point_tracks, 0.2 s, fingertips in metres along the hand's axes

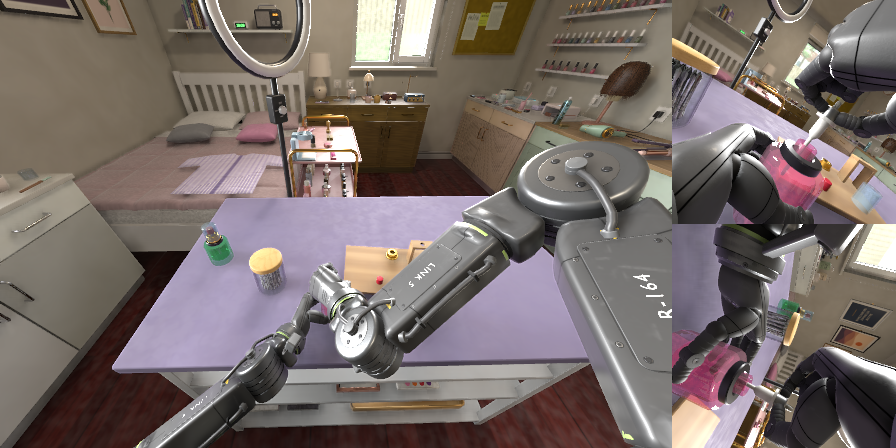R -1 115 483, 28 -16 95, -94 -23 24, 3, tips 16 27 91, 15 48 92, 5 38 53, -8 36 47, -18 35 43. L 2 183 529, 91 -3 41, 33 67 -67, 56, tips 13 -4 104, 18 -73 105, 3 -73 105, -10 -74 102, -23 -70 92. Base. Camera 520, 0 -78 -62
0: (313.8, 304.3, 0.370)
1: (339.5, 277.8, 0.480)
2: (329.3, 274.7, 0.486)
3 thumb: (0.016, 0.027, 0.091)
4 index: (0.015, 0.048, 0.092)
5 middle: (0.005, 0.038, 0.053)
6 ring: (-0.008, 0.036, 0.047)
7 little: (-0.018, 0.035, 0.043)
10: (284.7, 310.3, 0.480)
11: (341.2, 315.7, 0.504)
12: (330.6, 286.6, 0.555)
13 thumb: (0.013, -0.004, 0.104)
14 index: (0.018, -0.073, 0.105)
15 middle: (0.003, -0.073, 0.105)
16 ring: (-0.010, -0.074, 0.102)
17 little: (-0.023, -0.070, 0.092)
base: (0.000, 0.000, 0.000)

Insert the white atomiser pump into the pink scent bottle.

0: (314.7, 305.6, 0.373)
1: (339.8, 278.5, 0.484)
2: (331.1, 275.7, 0.489)
3 thumb: (0.018, 0.039, 0.085)
4 index: (0.018, 0.035, 0.085)
5 middle: (0.005, 0.037, 0.053)
6 ring: (-0.008, 0.035, 0.047)
7 little: (-0.018, 0.034, 0.043)
10: (284.6, 310.4, 0.480)
11: (340.1, 312.6, 0.508)
12: (331.5, 289.1, 0.549)
13 thumb: (0.013, -0.039, 0.097)
14 index: (0.017, -0.055, 0.104)
15 middle: (0.004, -0.064, 0.104)
16 ring: (-0.010, -0.069, 0.102)
17 little: (-0.023, -0.067, 0.092)
